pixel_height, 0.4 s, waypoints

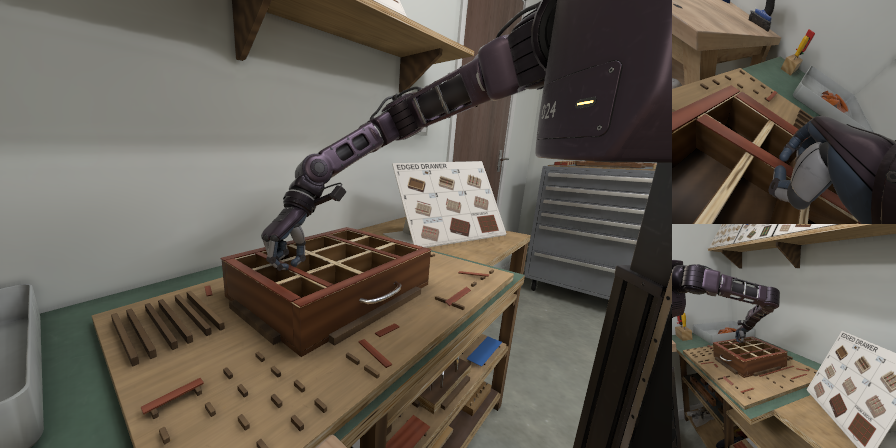R -88 223 531, 12 98 -13, -74 0 -67, 4, tips 14 25 91, 16 46 92, 5 38 52, -8 36 47, -18 35 43. Base. Camera 322, 0 25 97, 100 0 0

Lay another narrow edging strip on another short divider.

R287269098500500500504t500496500i500503500m500500501r500500500l500500500 B500500500
